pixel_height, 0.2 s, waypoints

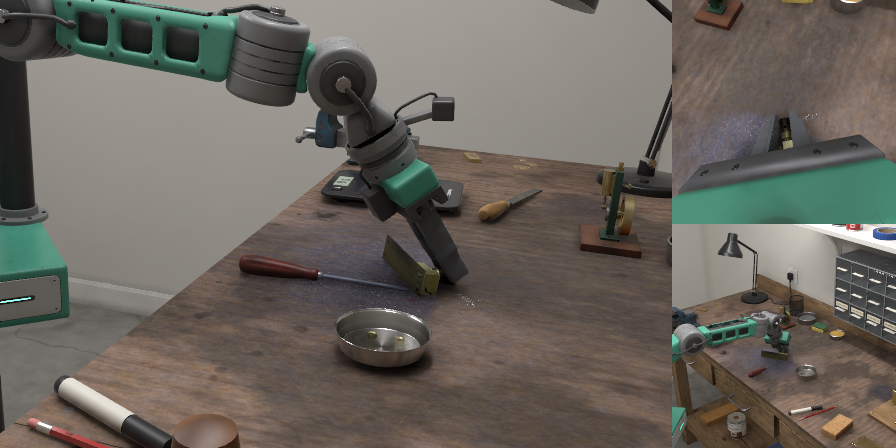R 152 313 841, 55 83 12, 29 -5 -96, 20. Camera 338, 2 31 95, 100 -6 0

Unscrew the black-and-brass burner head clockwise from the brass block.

R449266024519502505500
